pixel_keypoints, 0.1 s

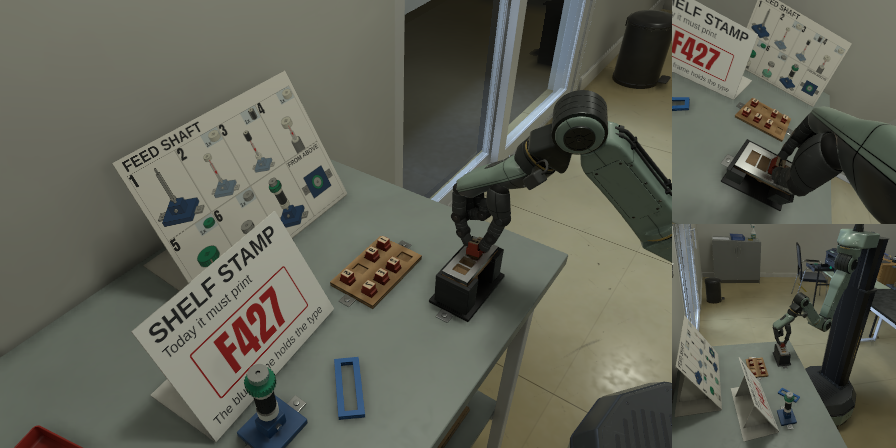R 240 26 942, 2 87 49, -74 -32 59, 3, tips 20 40 148, 22 70 150, 9 54 76, -14 51 68. Camera 749, -7 -77 -64

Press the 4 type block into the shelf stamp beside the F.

R645427502643525503633519500t502510497i501489497m500500500r500500501
